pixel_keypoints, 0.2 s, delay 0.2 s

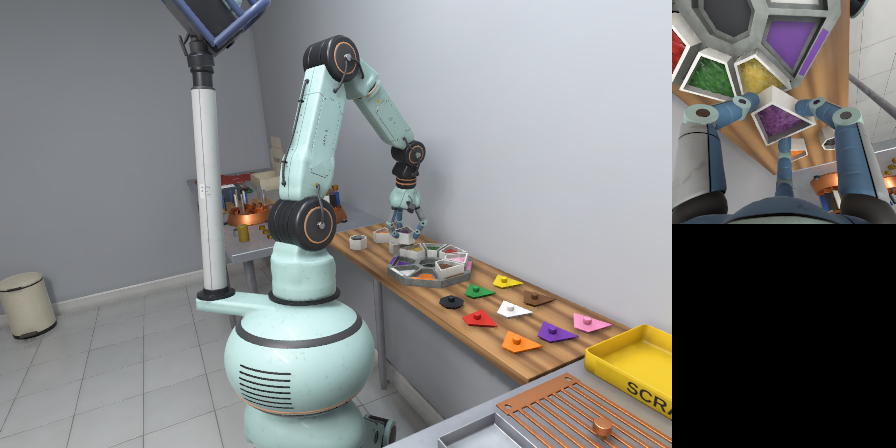R 204 26 1291, 0 91 41, -89 -18 41, 53, tips 0 -40 146, 20 12 145, -34 21 146. Camera 512, -9 -95 -29

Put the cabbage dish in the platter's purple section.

R570464452576523461556523433t500510498i492497497m512490496
